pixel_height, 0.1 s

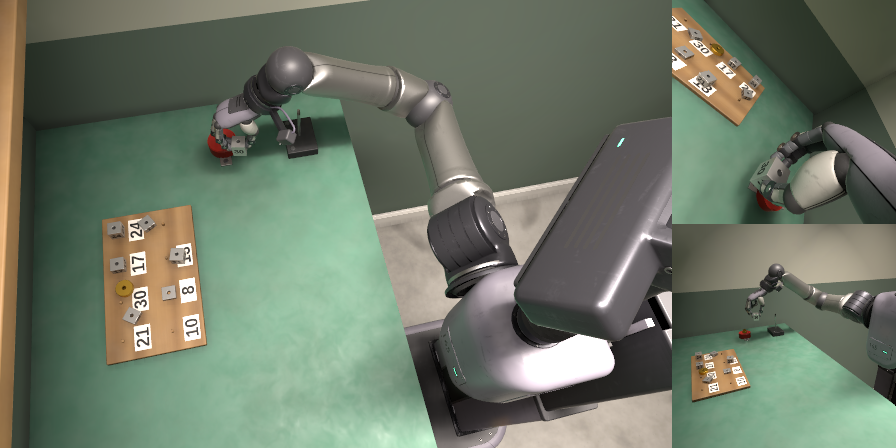R -141 761 503, 0 100 -1, -100 0 0, 19, tips 13 24 104, 20 55 105, 6 55 105, -9 36 47. Base. Camera 902, 4 91 41, 100 -5 0

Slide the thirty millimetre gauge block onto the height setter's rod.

R266115155499485499486t502516495i499491498m499492497r500500500 B500500500
